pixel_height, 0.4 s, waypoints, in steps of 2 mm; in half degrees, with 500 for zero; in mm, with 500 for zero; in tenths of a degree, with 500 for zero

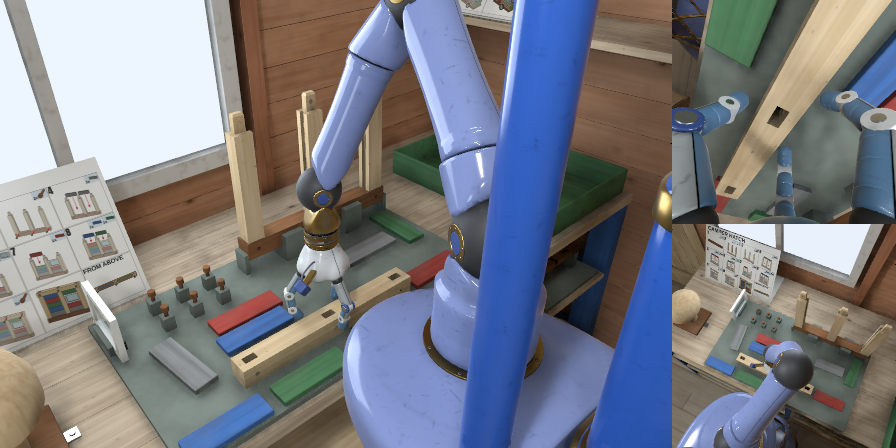R -42 680 804, 0 100 0, -63 0 77, 81, tips 0 -49 147, 42 25 147, -42 25 147. Base. Camera 1519, -2 53 85, 100 3 0

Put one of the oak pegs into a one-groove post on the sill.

R324301428500500500498t500501500i500499500m501499500 B500500500
